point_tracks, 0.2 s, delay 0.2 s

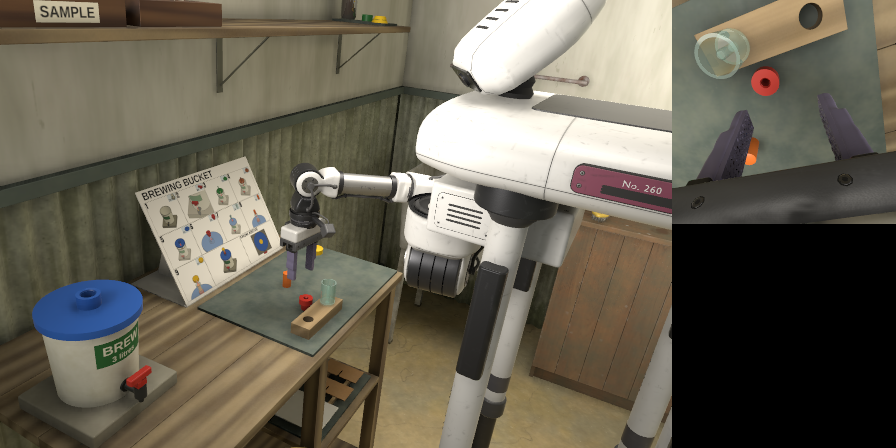R -84 108 1251, -8 92 38, -57 27 -78, 58. Base. Camera 722, 8 -92 -39
0: (302.9, 222.0, 1.205)
1: (309.9, 263.0, 1.281)
2: (289.5, 274.1, 1.220)
base: (0.000, 0.000, 0.000)

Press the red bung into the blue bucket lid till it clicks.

0: (308.9, 235.0, 1.233)
1: (314.3, 273.9, 1.311)
2: (297.3, 286.4, 1.247)
